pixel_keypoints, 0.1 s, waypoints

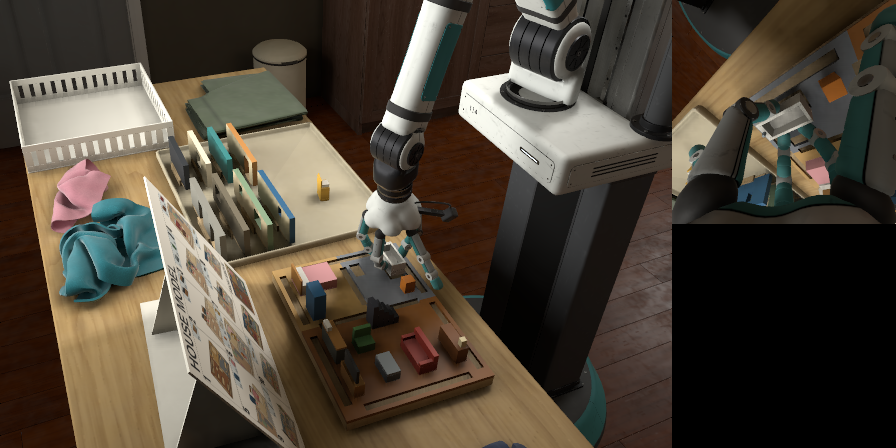R 102 55 1283, 1 73 68, -92 27 -27, 33, tips 0 -22 149, 112 -36 130, 15 21 147, -15 21 147, -111 -36 131. Base. Camera 867, 3 -80 -60

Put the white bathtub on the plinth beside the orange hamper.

R556471500563539498544547502t500503499i502499498m499498499r500499499l498500498 B500501500
